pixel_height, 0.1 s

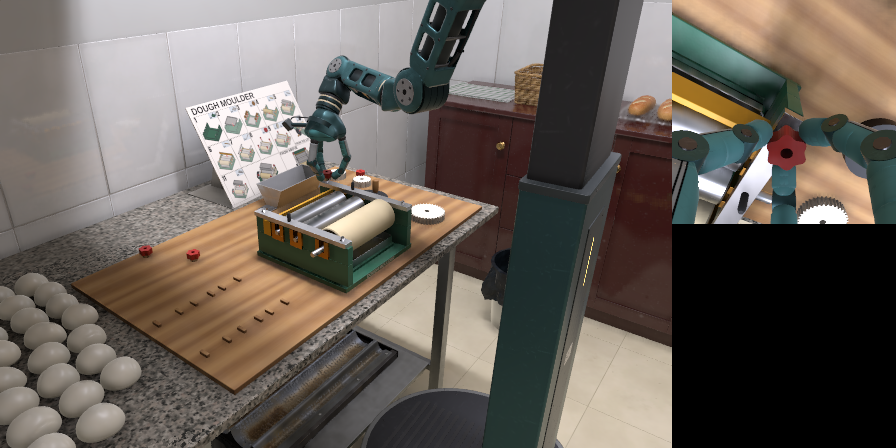R -30 493 1283, 0 100 0, 63 0 78, 24, tips 0 -19 152, 18 11 152, -18 11 151. Base. Camera 644, -1 44 90, 100 1 0

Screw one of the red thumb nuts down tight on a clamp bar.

R325172152500506500485t500510495i482494491m518495491 B500500500
